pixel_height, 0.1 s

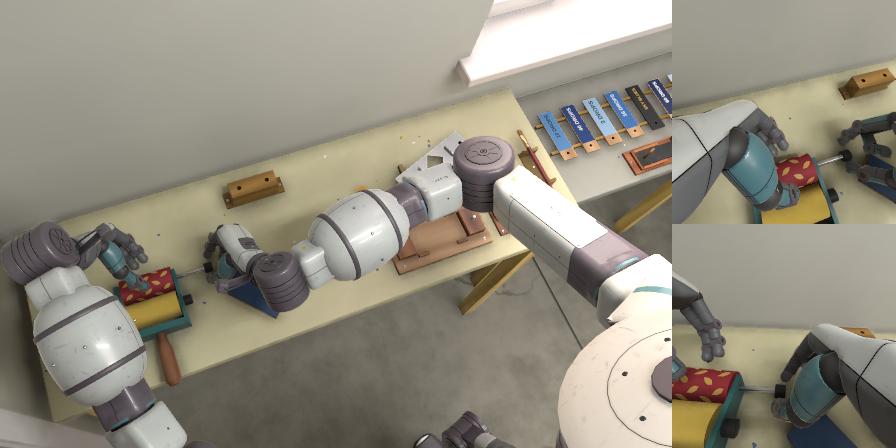R -160 1203 422, -50 86 -9, -18 -1 98, 16, tips 21 32 153, 23 84 155, 9 54 93. L -295 1160 390, 54 80 -25, 31 -47 -83, 56, tips 20 -19 153, 30 -95 155, 5 -96 155. Base. Camera 1237, 8 91 40, 100 -8 0

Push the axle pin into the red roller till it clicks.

R221261034499496499501t500500500i500499500m500500500 L130271093505499508499t500500500i500500500m501500500 B500500500
